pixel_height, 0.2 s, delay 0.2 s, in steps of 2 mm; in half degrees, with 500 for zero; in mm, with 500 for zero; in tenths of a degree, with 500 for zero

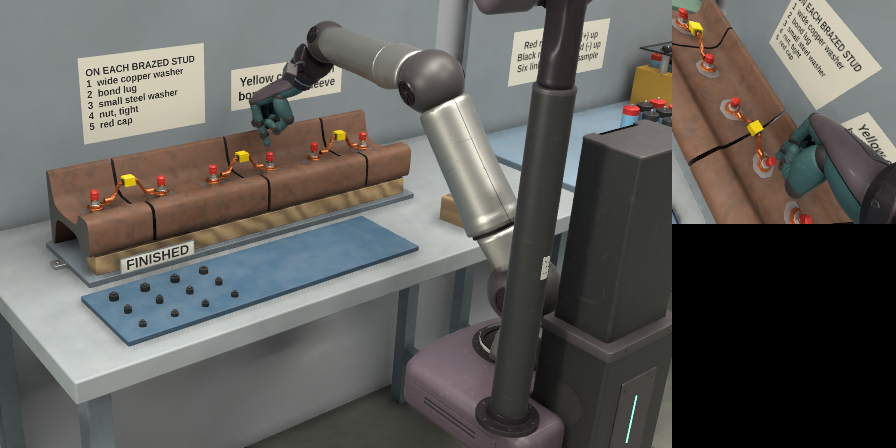R -109 585 1682, 0 100 0, -92 0 40, 0, tips 21 44 81, 17 48 125, 6 44 74, -10 40 66, -22 39 60. Base. Camera 1539, 2 41 91, 100 -4 0

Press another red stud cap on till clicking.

R268142474500497500500t500500500i500500500m500500500r500500500l500500500 B500500500
